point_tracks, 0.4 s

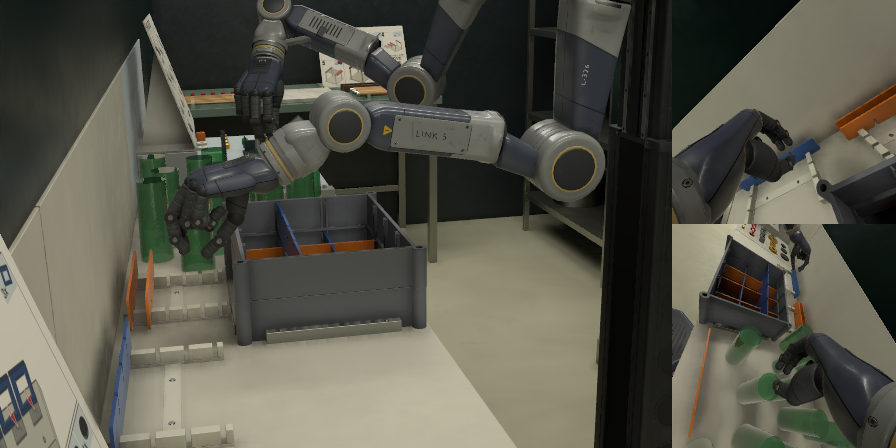R -122 -165 1626, 3 96 28, -26 27 -93, 15, tips 15 32 124, 24 61 125, 6 62 125, -10 40 67, -22 39 60. L -174 27 1116, -34 92 20, 93 29 24, 14, tips 15 -32 124, 23 -62 125, 6 -62 125, -10 -40 66, -22 -39 59. Base. Camera 475, -3 -96 -27
0: (264.6, 66.2, 1.593)
1: (271.4, 131.0, 1.642)
2: (265.1, 134.4, 1.610)
3: (0.015, 0.032, 0.124)
4: (0.024, 0.061, 0.125)
5: (0.006, 0.062, 0.125)
6: (-0.010, 0.040, 0.067)
7: (-0.022, 0.039, 0.060)
10: (226.6, 154.8, 1.092)
11: (209.3, 248.3, 1.121)
12: (182.9, 240.5, 1.112)
13: (0.015, -0.032, 0.124)
14: (0.023, -0.062, 0.125)
15: (0.006, -0.062, 0.125)
16: (-0.010, -0.040, 0.066)
17: (-0.022, -0.039, 0.059)
base: (0.000, 0.000, 0.000)

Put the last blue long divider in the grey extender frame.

0: (264.6, 66.2, 1.593)
1: (271.4, 130.9, 1.642)
2: (265.1, 134.4, 1.609)
4: (0.024, 0.062, 0.125)
7: (-0.021, 0.039, 0.060)
10: (191.6, 186.2, 1.021)
11: (158.3, 281.9, 1.044)
12: (131.2, 269.7, 1.035)
15: (0.006, -0.061, 0.125)
17: (-0.021, -0.039, 0.059)
